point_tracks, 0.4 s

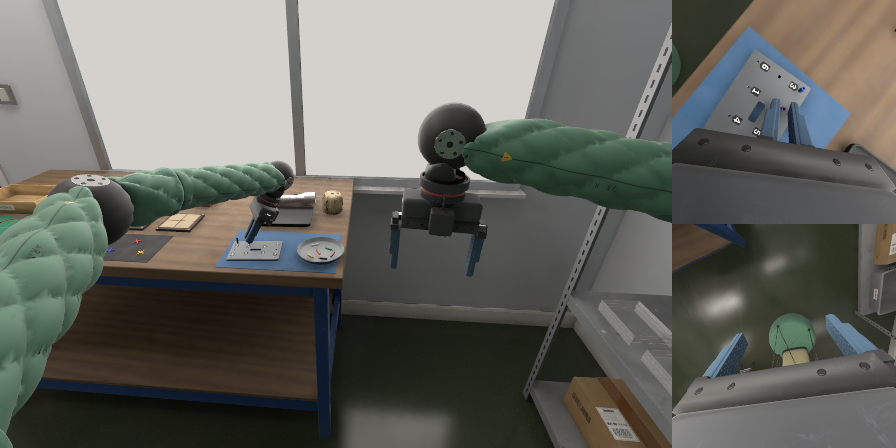R 157 65 560, 0 88 47, 98 9 -17, 110. L -262 40 1025, -47 85 24, -37 -44 82, 13. Camera 553, 0 -88 -47
0: (440.7, 195.4, 0.504)
1: (390.5, 258.2, 0.571)
2: (471.5, 266.5, 0.549)
10: (265.0, 201.8, 0.996)
11: (247.5, 233.6, 1.039)
12: (249.3, 238.8, 1.012)

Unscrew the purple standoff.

0: (441.0, 195.3, 0.502)
1: (390.8, 258.2, 0.570)
2: (472.0, 266.5, 0.548)
10: (259.5, 209.6, 0.947)
11: (251.3, 234.0, 1.034)
12: (243.8, 239.0, 1.009)
